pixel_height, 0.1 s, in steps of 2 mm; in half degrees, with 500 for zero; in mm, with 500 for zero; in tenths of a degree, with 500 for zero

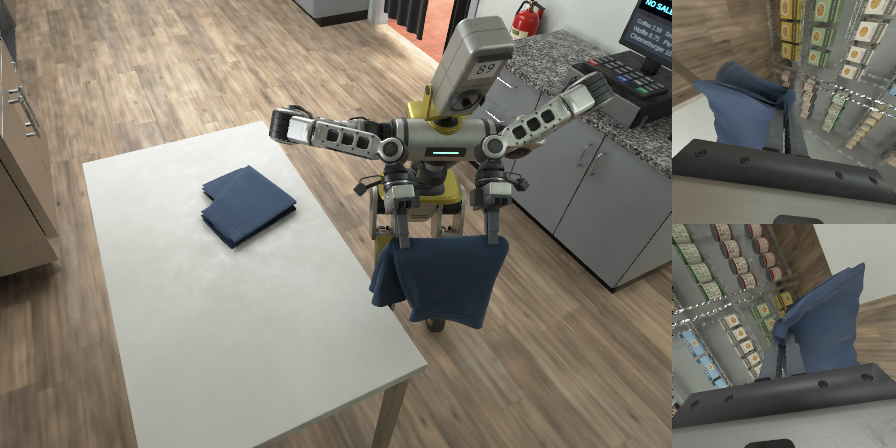R 176 774 701, 12 61 -78, -4 79 61, 7. L 378 773 718, 0 61 -79, 4 -79 -61, 5. Base. Camera 1937, 2 72 70, 100 -3 0

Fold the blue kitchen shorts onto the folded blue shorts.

R402242582500500501499 L492239582500499500495 B479499556
